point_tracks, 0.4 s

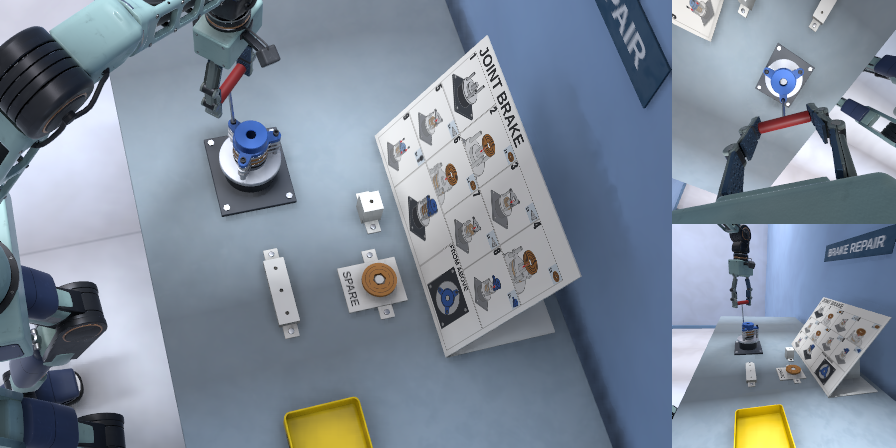R -164 -214 1581, -8 42 90, -48 77 -41, 78. Base. Camera 2384, 9 -43 -90
0: (227.5, 38.9, 1.473)
1: (244.9, 61.8, 1.601)
2: (211.4, 107.6, 1.561)
base: (0.000, 0.000, 0.000)

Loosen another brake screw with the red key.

0: (227.9, 42.3, 1.472)
1: (218.5, 64.2, 1.596)
2: (238.0, 110.3, 1.565)
